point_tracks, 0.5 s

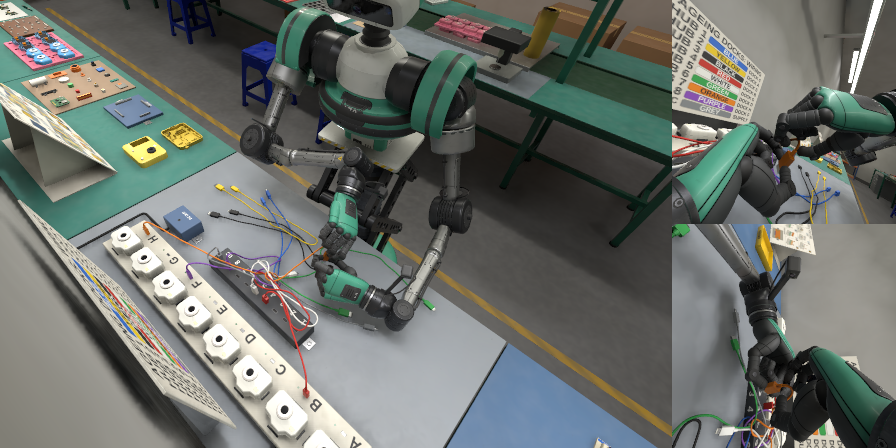R -27 64 834, -62 71 33, 30 60 -74, 11, tips 17 29 107, 18 65 108, 6 43 74, -10 40 66, -21 39 60. L -32 77 860, -49 -52 70, 77 11 63, 2, tips 19 -35 104, 18 -59 109, 7 -45 63, -10 -42 56, -22 -42 51. Base. Camera 796, 6 -67 -74
0: (356.8, 213.5, 0.795)
1: (321.5, 246.6, 0.845)
2: (325.1, 255.3, 0.823)
3: (0.017, 0.029, 0.107)
4: (0.018, 0.065, 0.108)
5: (0.006, 0.043, 0.074)
6: (-0.010, 0.040, 0.066)
7: (-0.021, 0.039, 0.060)
10: (347.6, 287.6, 0.776)
11: (325.1, 255.5, 0.867)
12: (317.8, 255.0, 0.853)
13: (0.019, -0.035, 0.104)
14: (0.018, -0.059, 0.109)
15: (0.007, -0.045, 0.063)
16: (-0.010, -0.042, 0.056)
17: (-0.022, -0.042, 0.051)
base: (0.000, 0.000, 0.000)

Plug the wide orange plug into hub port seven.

0: (357.2, 222.2, 0.800)
1: (322.0, 252.4, 0.856)
2: (324.8, 261.5, 0.834)
6: (-0.010, 0.040, 0.067)
10: (347.6, 287.5, 0.776)
11: (324.8, 255.5, 0.866)
12: (318.1, 255.0, 0.854)
13: (0.020, -0.050, 0.097)
14: (0.022, -0.040, 0.096)
15: (0.007, -0.045, 0.064)
16: (-0.011, -0.042, 0.057)
17: (-0.021, -0.042, 0.051)
